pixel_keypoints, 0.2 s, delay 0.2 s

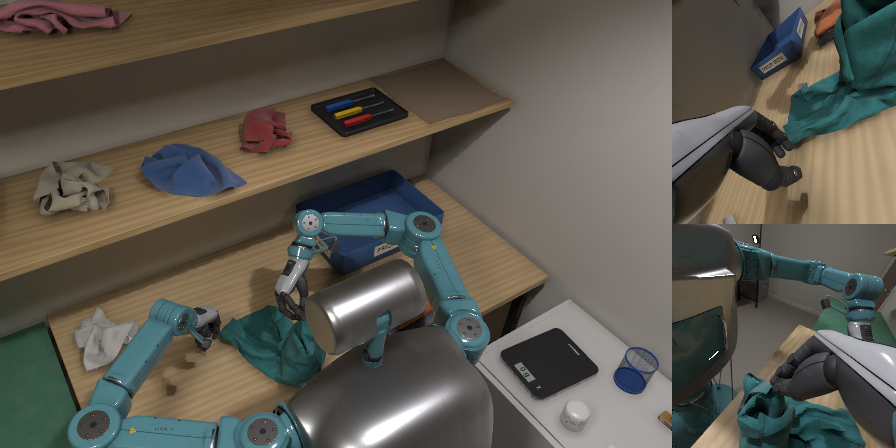R -84 219 1453, 28 91 30, -76 40 -51, 0, tips 12 42 124, 21 47 124, 3 50 126. L -317 289 1503, -4 76 65, -33 60 -72, 25, tips 15 -27 124, 21 -67 125, 4 -67 126. Base. Camera 1311, 4 -76 -65

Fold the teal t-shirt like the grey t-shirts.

R449568500468632500461637500t507535481i497480489m502487492 L367624500369680502376664498t500500499i500500500m500500500
